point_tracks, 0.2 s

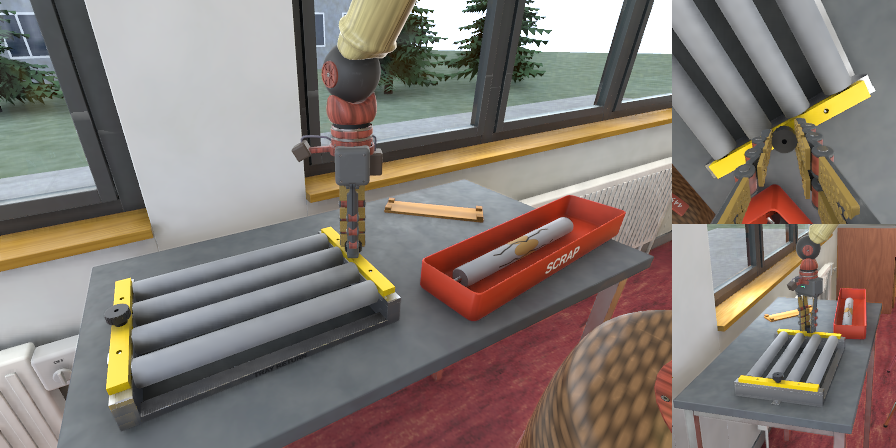R 30 31 636, 3 89 46, 2 -46 89, 27. Camera 1254, -3 -89 -46
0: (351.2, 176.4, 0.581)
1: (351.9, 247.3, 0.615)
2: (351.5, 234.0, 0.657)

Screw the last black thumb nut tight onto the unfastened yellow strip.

0: (351.6, 176.0, 0.581)
1: (344.1, 247.4, 0.615)
2: (359.2, 232.9, 0.659)
